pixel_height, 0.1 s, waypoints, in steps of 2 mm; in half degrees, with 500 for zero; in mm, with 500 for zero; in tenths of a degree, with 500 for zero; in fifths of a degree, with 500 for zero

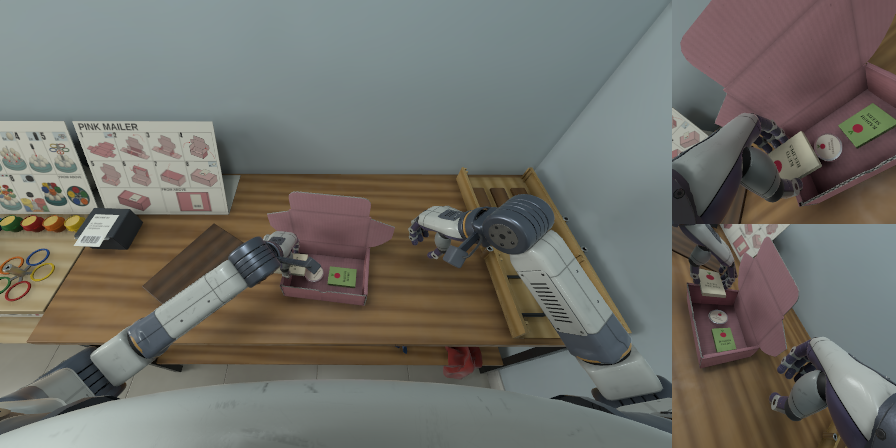R 199 524 312, 0 100 0, -56 0 83, 29, tips 16 25 124, 21 69 125, 4 69 125, -13 69 122, -28 71 109. L -119 634 332, 0 100 0, -13 0 -99, 53, tips 16 -12 125, 21 -80 126, 4 -80 125, -13 -80 122, -27 -75 109. Base. Head 0 54. Camera 1526, 0 81 58, 100 0 0

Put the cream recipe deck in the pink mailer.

R423246501500500500501t500500500i500501500r500499500l500500500 L301261446500502500485t500482498i500510499m500506499r500503500l500500500 B500500500 E499500
